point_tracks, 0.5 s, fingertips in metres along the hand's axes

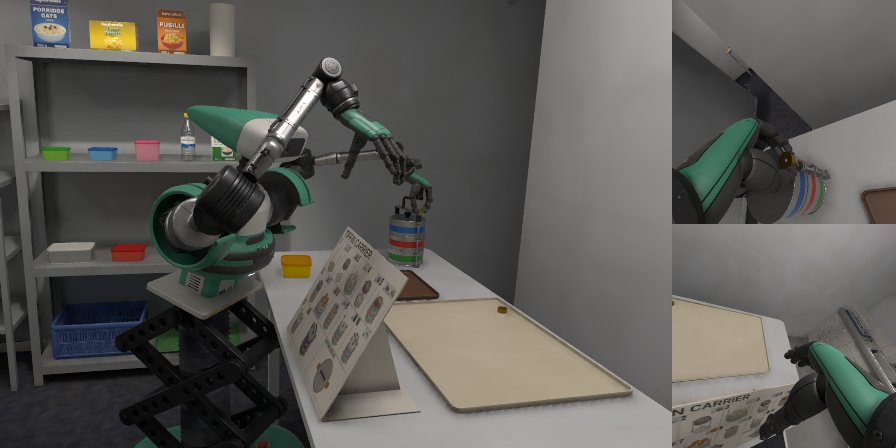R 74 -98 1134, -3 98 21, 92 11 -38, 96, tips 15 -12 123, 21 106 124, 4 106 125, -13 107 122, -28 104 102. L 291 -52 1932, -4 97 22, -88 7 -48, 21, tips 16 -30 124, 24 -65 125, 6 -67 125, -10 -40 65, -21 -39 59. Base. Camera 1312, 3 -98 -21
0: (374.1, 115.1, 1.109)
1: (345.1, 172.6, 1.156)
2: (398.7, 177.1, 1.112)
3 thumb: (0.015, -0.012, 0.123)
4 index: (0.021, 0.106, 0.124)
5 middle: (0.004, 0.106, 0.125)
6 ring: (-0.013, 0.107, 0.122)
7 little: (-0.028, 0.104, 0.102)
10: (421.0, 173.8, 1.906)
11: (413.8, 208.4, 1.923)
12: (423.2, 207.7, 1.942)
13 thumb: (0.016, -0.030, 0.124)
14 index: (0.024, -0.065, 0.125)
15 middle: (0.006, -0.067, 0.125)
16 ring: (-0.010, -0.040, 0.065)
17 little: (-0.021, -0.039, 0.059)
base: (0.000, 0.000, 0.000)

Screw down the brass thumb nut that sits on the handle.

0: (374.0, 115.0, 1.109)
1: (345.1, 172.5, 1.157)
2: (398.6, 177.0, 1.113)
10: (420.7, 173.6, 1.909)
11: (415.0, 207.4, 1.941)
12: (421.7, 208.3, 1.928)
13 thumb: (0.017, -0.032, 0.124)
14 index: (0.024, -0.064, 0.125)
15 middle: (0.006, -0.066, 0.125)
16 ring: (-0.010, -0.040, 0.063)
17 little: (-0.021, -0.039, 0.057)
